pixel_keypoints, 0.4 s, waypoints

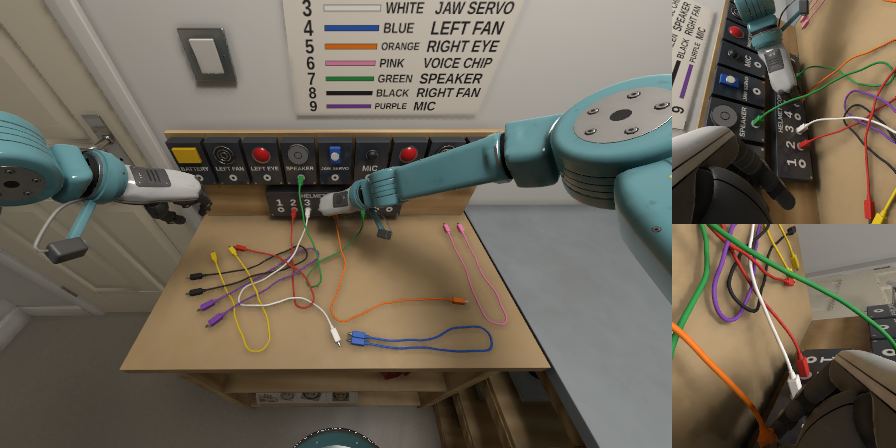R -1 -30 637, 2 13 99, -100 -2 2, 0, tips 15 37 124, 17 57 126, 6 36 72. L -267 -17 431, -24 38 89, -82 41 -40, 11, tips 16 -29 124, 15 -66 126, 6 -43 74. Base. Head 0 46. Camera 494, 0 -70 -72

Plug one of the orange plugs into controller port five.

R500466508505480507495480507t503526488i504472486m500500500 L328431503348489505363481500t500501500i500500500m500500500 B500500500 E501500
